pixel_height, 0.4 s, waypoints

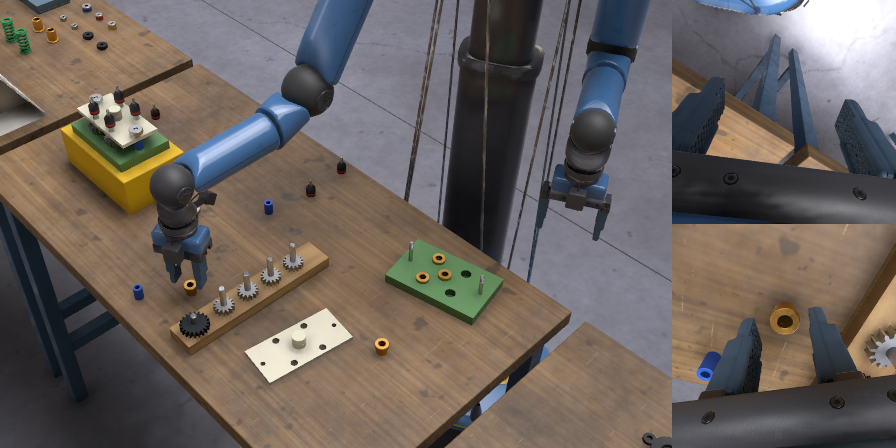R -275 1171 1111, 1 100 0, 95 -1 -31, 42. L 442 1119 1196, 0 100 0, 95 0 -32, 94. Base. Camera 1215, 0 68 73, 100 0 0

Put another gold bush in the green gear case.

R189282028500500500500 L568224096 B500500500
